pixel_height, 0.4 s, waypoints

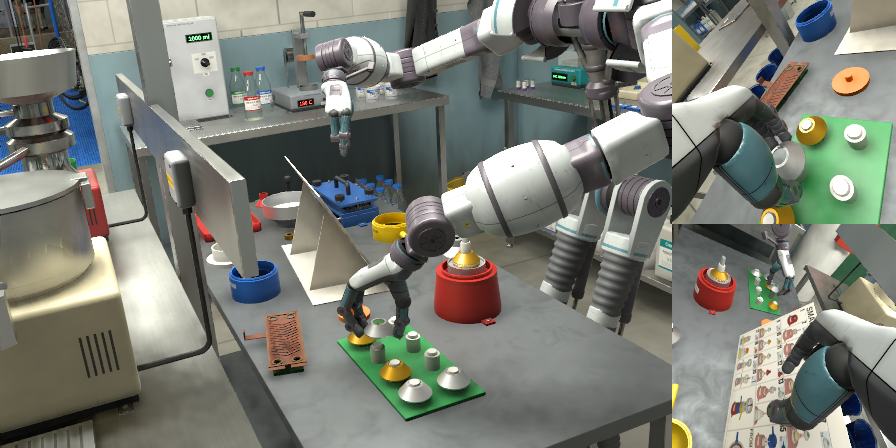R -15 414 1769, 0 100 0, -11 0 -99, 26, tips 22 26 153, 22 90 155, 9 54 92. L 26 637 1178, -1 100 -1, 92 0 -39, 55, tips 21 -20 153, 34 -96 155, 9 -95 155. Base. Camera 716, -3 34 94, 100 9 0

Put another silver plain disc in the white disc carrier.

R344145302500500500501t500500500i500500500m500500500 L421258172500519500485t500497500i500502500m500502500 B500500500
